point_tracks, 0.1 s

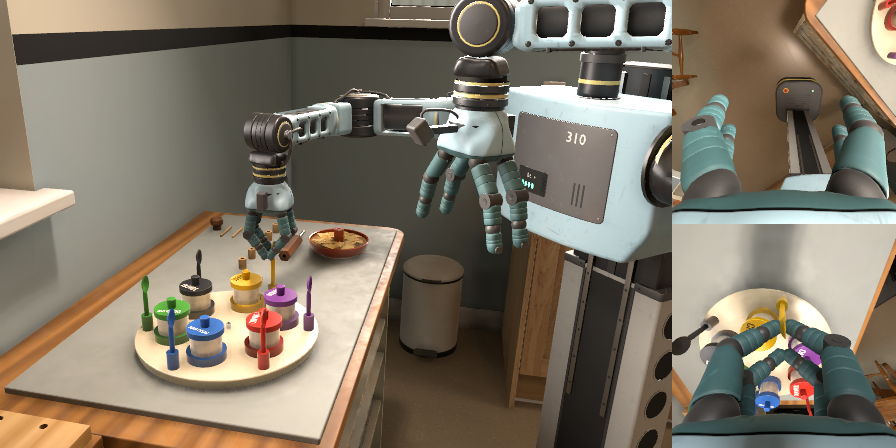R -123 48 1127, -2 95 33, 98 9 -19, 0, tips 18 -9 130, 19 7 130, -19 6 130, -19 -5 130. L 156 -3 709, -2 94 33, -46 -30 83, 112, tips 19 66 131, 19 -66 131, -19 -66 131, -19 66 131. Base. Camera 561, 2 -94 -33
0: (268.6, 186.8, 1.088)
1: (264.5, 248.0, 1.129)
2: (274.7, 249.0, 1.125)
3: (0.018, -0.009, 0.130)
4: (0.019, 0.007, 0.130)
5: (-0.019, 0.006, 0.130)
6: (-0.019, -0.005, 0.130)
10: (477.4, 118.3, 0.670)
11: (434.1, 204.9, 0.764)
12: (506.9, 238.0, 0.654)
13: (0.019, 0.066, 0.131)
14: (0.019, -0.066, 0.131)
15: (-0.019, -0.066, 0.131)
16: (-0.019, 0.066, 0.131)
base: (0.000, 0.000, 0.000)

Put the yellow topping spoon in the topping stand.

0: (268.5, 195.2, 1.093)
1: (264.5, 255.9, 1.134)
2: (274.7, 256.9, 1.130)
3: (0.018, 0.001, 0.125)
4: (0.019, -0.011, 0.121)
5: (-0.019, -0.010, 0.121)
6: (-0.019, 0.010, 0.121)
10: (477.4, 118.4, 0.669)
11: (434.1, 205.0, 0.764)
12: (506.8, 238.2, 0.654)
